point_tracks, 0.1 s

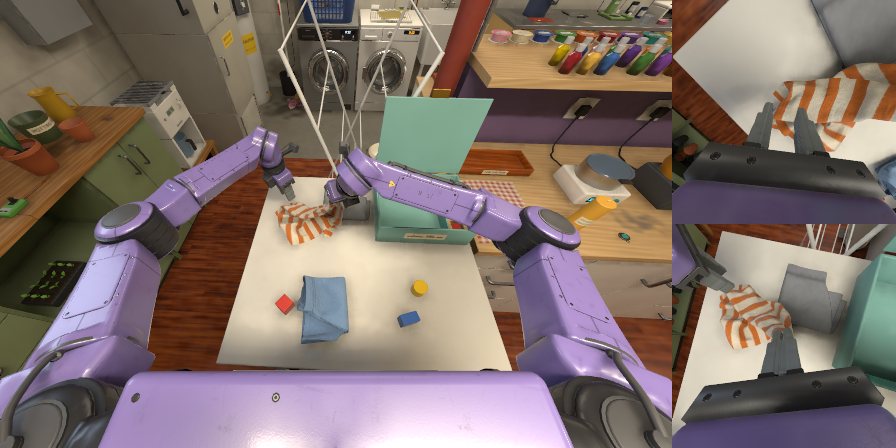R 7 -76 638, -19 11 98, 93 -31 22, 2. L -167 -106 772, 11 49 86, 67 61 -43, 32. Base. Head 0 55. Camera 652, 0 -57 -82
0: (347.9, 184.5, 0.521)
1: (334.0, 197.4, 0.635)
2: (341.0, 195.2, 0.640)
10: (274.5, 167.6, 0.668)
11: (290.8, 196.4, 0.761)
12: (282.2, 188.2, 0.783)
base: (0.000, 0.000, 0.000)
head: (-0.001, 0.959)

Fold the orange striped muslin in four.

0: (347.9, 184.5, 0.521)
1: (334.1, 197.3, 0.635)
2: (340.9, 195.3, 0.640)
10: (276.5, 166.4, 0.671)
11: (292.3, 194.8, 0.765)
12: (282.9, 187.2, 0.786)
head: (0.001, 0.959)
